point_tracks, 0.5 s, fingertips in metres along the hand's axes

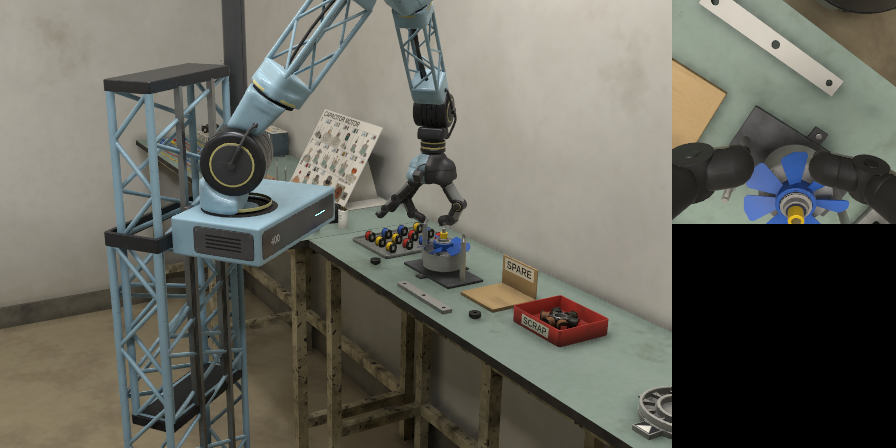R 233 -4 2094, 1 95 30, -85 -15 50, 34, tips 0 -31 158, 30 125 157, 0 26 160, -30 125 157. Base. Camera 793, -1 -96 -30
0: (431.4, 173.7, 2.058)
1: (440.5, 223.0, 2.081)
2: (420.2, 219.7, 2.108)
3 thumb: (0.000, -0.031, 0.158)
4 index: (0.030, 0.125, 0.157)
5 middle: (0.000, 0.026, 0.160)
6 ring: (-0.030, 0.125, 0.157)
base: (0.000, 0.000, 0.000)

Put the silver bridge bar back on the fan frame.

0: (428.7, 177.3, 2.027)
1: (438.5, 225.6, 2.062)
2: (416.7, 225.8, 2.063)
3 thumb: (0.000, -0.029, 0.158)
